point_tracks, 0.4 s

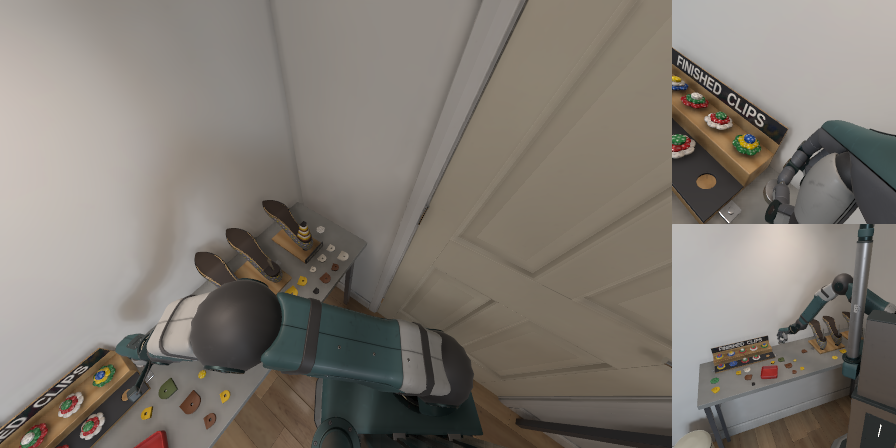R -526 368 604, -30 73 61, -90 -43 7, 0, tips 18 37 106, 19 52 108, 6 45 62. Base. Camera 802, 0 -61 -79
0: (128.3, 341.4, 0.531)
1: (143.2, 361.2, 0.603)
2: (137.0, 357.7, 0.605)
3: (0.018, 0.037, 0.106)
4: (0.019, 0.052, 0.108)
5: (0.006, 0.045, 0.062)
base: (0.000, 0.000, 0.000)

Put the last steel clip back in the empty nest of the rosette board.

0: (105.8, 371.9, 0.531)
1: (121.4, 389.5, 0.601)
2: (114.5, 386.5, 0.601)
3: (0.019, 0.040, 0.104)
4: (0.019, 0.048, 0.106)
base: (0.000, 0.000, 0.001)
